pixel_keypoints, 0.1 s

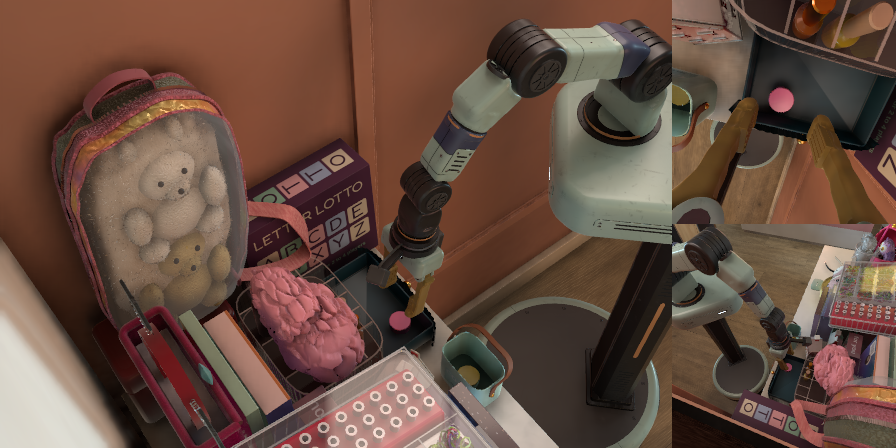R 98 102 1183, -8 67 74, -58 -63 51, 48. Camera 1124, -6 -59 -80

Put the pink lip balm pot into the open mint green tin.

R576524502578625502550579502
